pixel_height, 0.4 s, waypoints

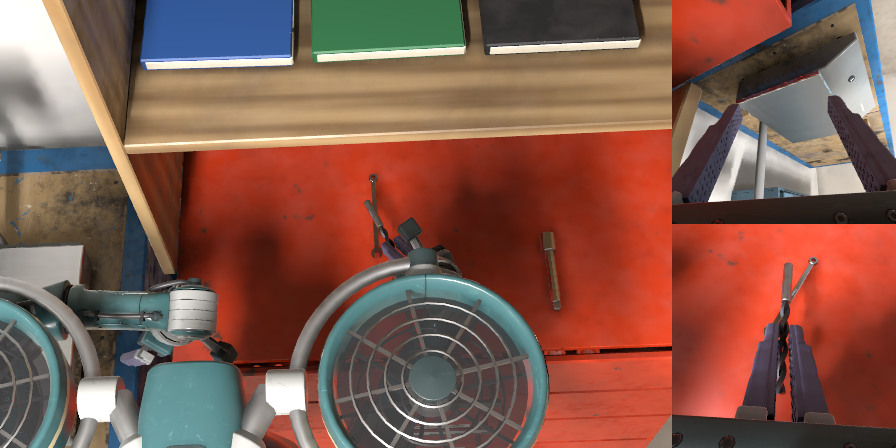R 23 1347 687, -31 67 68, 90 -1 43, 9. L -332 1339 559, -47 85 26, -41 5 -91, 80. Camera 1409, -4 88 47, 100 5 0

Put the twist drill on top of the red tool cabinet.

R346283036499492501492 L143329071500500500500
